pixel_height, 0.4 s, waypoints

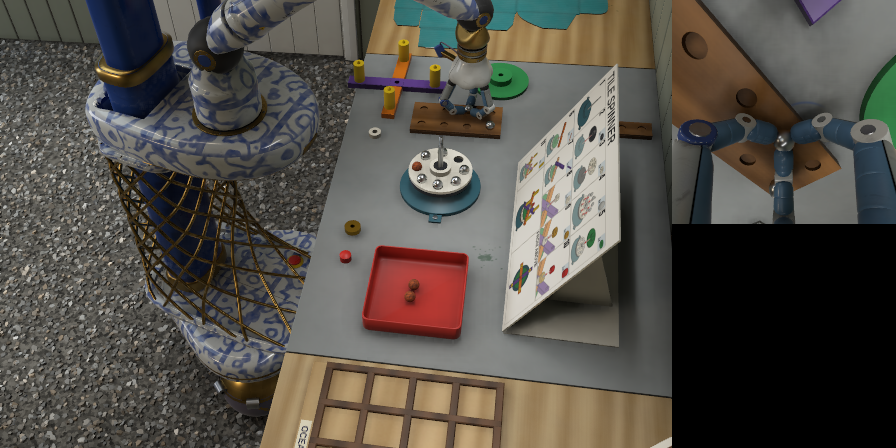R 197 1217 1427, 0 100 -1, 98 1 19, 15, tips 0 -16 132, 14 8 132, -14 7 132. Base. Camera 1228, -5 73 68, 100 7 0

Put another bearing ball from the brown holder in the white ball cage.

R471061155499500504485t500504498i493496496m506497496 B500500500
